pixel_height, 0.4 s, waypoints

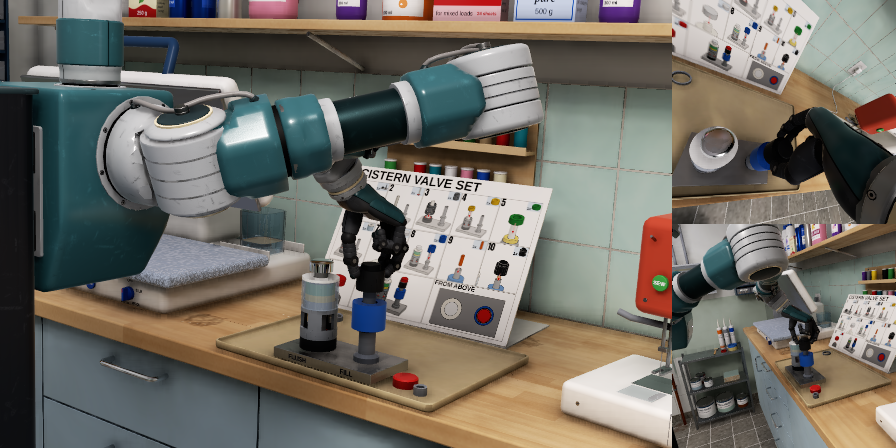R 64 301 1350, 0 100 1, 86 0 51, 35, tips 16 22 124, 24 71 125, 6 73 125, -10 40 63, -21 40 56. Base. Camera 469, 1 17 99, 100 -4 0

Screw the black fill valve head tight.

R370268167499603501485t500515497i499494499m500492498r500500496l500501497 B500500500
